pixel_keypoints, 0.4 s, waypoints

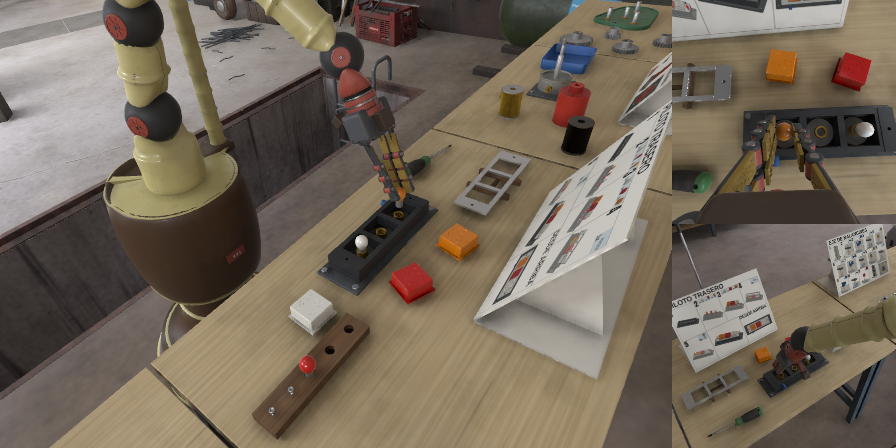R 126 -74 895, 42 84 35, -63 54 -56, 22. Base. Camera 628, -8 -76 -65

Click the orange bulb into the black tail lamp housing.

R537369503564441501555454505 B500500500
